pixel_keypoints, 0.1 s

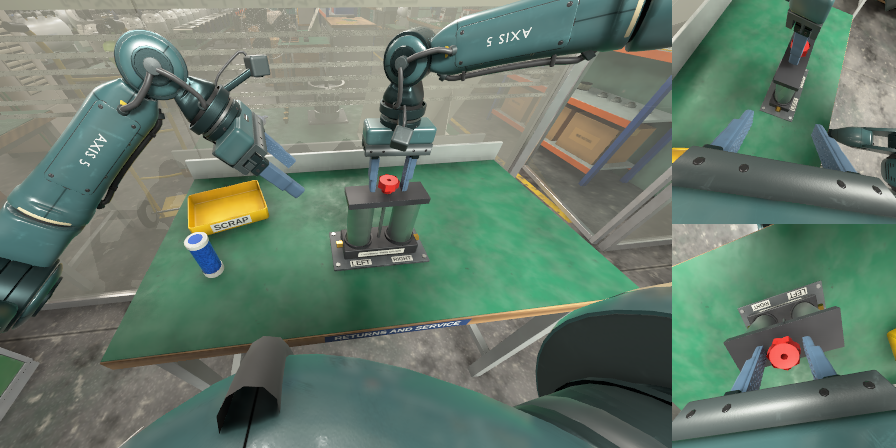R 103 -79 474, 0 71 71, -100 3 -3, 52. L -77 -86 409, 61 43 67, 27 68 -68, 82. Base. Head -14 45. Camera 472, 0 -71 -70

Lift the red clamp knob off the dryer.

R562349500569447473534433525 L390349499
